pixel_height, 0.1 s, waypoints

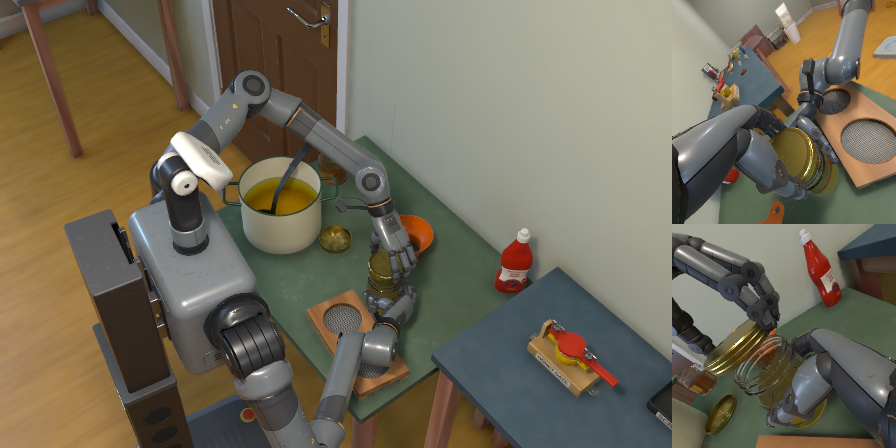R 140 1580 1173, -38 32 87, 92 8 37, 83, tips 10 -1 123, 28 97 125, 6 99 125, -17 99 121. L 138 1486 1179, -2 100 -1, -57 0 82, 82, tips 17 2 124, 28 -97 125, 6 -97 125, -17 -92 121. Base. Camera 1644, 1 75 66, 100 -1 0

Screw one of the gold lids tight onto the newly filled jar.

R384287066500500500485t509546497i498475502m500489500r500493501 L385262159500499500485t504456496i498530500m500514500r500500500 B500500500
